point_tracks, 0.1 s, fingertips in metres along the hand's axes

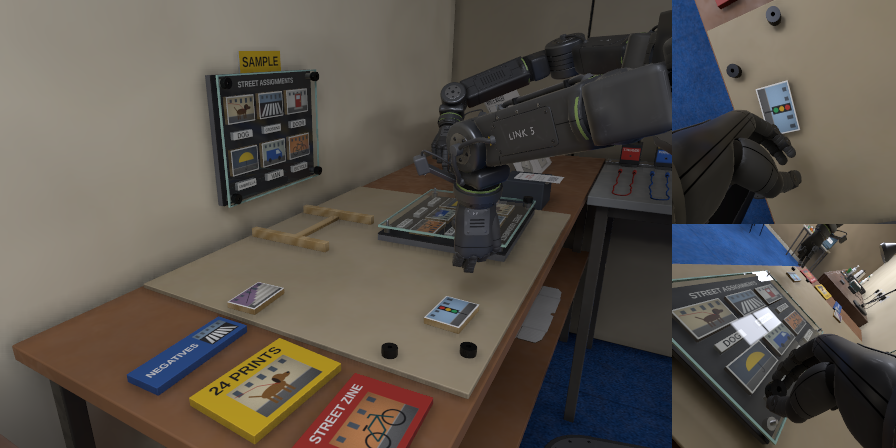R 298 -138 1281, 3 95 31, -38 30 -87, 14, tips 12 25 104, 20 52 105, 5 51 105, -9 36 47, -18 35 43. L 199 41 776, 13 32 94, 2 -95 32, 14, tips 13 -26 104, 20 -52 105, 6 -53 106, -8 -34 55, -18 -33 50. Base. Camera 394, -2 -95 -32
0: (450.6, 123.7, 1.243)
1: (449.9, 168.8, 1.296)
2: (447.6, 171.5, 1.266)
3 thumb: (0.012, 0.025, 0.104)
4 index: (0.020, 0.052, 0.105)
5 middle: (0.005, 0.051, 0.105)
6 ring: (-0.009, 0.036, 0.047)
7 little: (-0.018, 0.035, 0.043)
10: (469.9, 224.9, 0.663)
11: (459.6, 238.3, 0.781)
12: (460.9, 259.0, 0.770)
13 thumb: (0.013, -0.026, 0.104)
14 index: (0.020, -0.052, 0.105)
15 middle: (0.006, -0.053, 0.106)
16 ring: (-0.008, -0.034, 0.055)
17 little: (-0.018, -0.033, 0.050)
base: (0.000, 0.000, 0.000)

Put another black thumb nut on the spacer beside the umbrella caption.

0: (437.6, 126.7, 1.266)
1: (437.0, 171.3, 1.314)
2: (434.8, 173.0, 1.297)
3 thumb: (0.014, 0.037, 0.101)
4 index: (0.019, 0.046, 0.104)
5 middle: (0.005, 0.047, 0.103)
7 little: (-0.018, 0.035, 0.042)
10: (470.1, 224.8, 0.663)
11: (459.7, 238.3, 0.781)
12: (461.0, 259.0, 0.770)
16 ring: (-0.009, -0.034, 0.055)
